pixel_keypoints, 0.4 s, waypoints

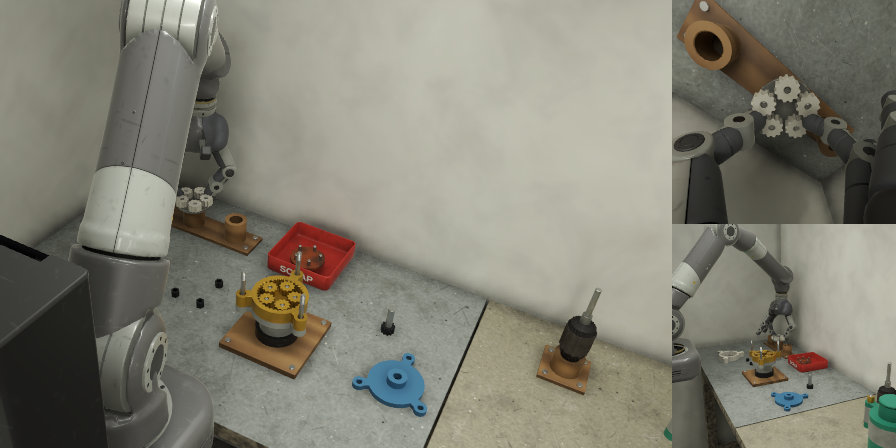R -277 -66 1375, -16 81 57, -95 1 -30, 37, tips 0 -31 174, 30 106 172, 0 29 177, -30 103 172. Camera 853, 11 -81 -58

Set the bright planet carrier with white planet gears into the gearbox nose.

R362350486370432485348432489t500536484i500499500m500448472r500495503
